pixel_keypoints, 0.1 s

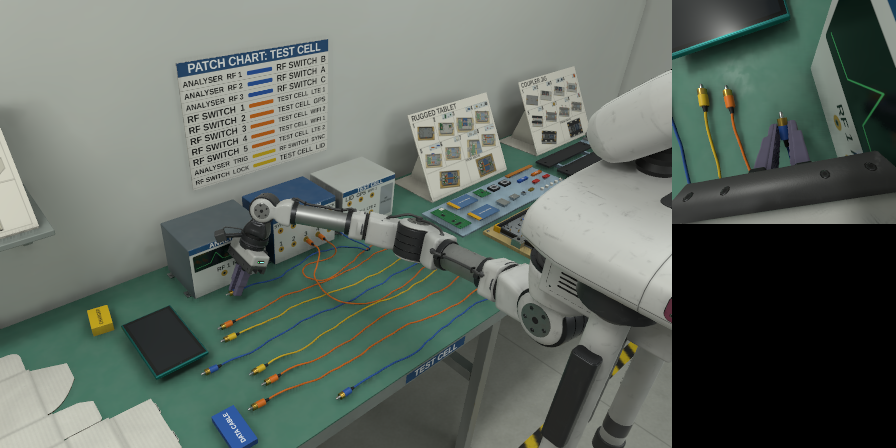R -250 162 1315, -36 90 26, -59 -44 68, 13. Base. Camera 1666, 2 -85 -52

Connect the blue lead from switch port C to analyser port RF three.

R419528494403592501401586496 B500500500
